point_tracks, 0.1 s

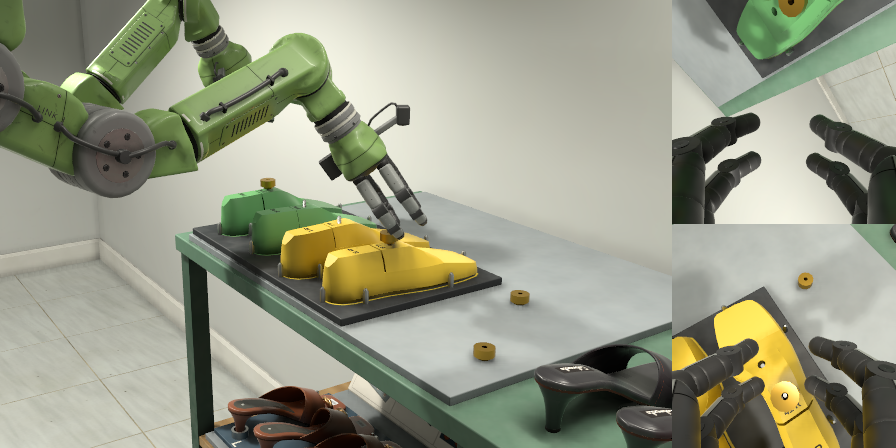R 96 -10 1209, 57 77 27, 4 30 -95, 40, tips 18 -28 146, 18 28 147, -18 25 147, -18 -25 147. L -147 -195 1565, 41 70 58, -91 35 21, 39, tips 18 28 146, 18 -27 147, -18 -28 147, -18 28 146. Base. Camera 474, 0 -96 -29
0: (355.3, 147.4, 1.177)
1: (401.6, 209.7, 1.238)
2: (406.4, 222.3, 1.181)
3: (0.018, -0.028, 0.146)
4: (0.018, 0.028, 0.147)
5: (-0.018, 0.025, 0.147)
6: (-0.018, -0.025, 0.147)
10: (221.7, 61.2, 1.495)
11: (239.1, 121.4, 1.571)
12: (268.4, 108.9, 1.558)
13: (0.018, 0.028, 0.146)
14: (0.018, -0.027, 0.147)
15: (-0.018, -0.028, 0.147)
16: (-0.018, 0.028, 0.146)
base: (0.000, 0.000, 0.000)

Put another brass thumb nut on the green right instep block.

0: (380.4, 148.5, 1.170)
1: (425.6, 211.1, 1.231)
2: (430.0, 224.7, 1.176)
4: (0.018, 0.027, 0.147)
5: (-0.018, 0.027, 0.147)
6: (-0.018, -0.027, 0.147)
10: (221.7, 61.3, 1.495)
11: (239.0, 121.4, 1.571)
12: (268.5, 109.0, 1.558)
13: (0.018, 0.028, 0.147)
14: (0.018, -0.028, 0.147)
16: (-0.018, 0.028, 0.147)
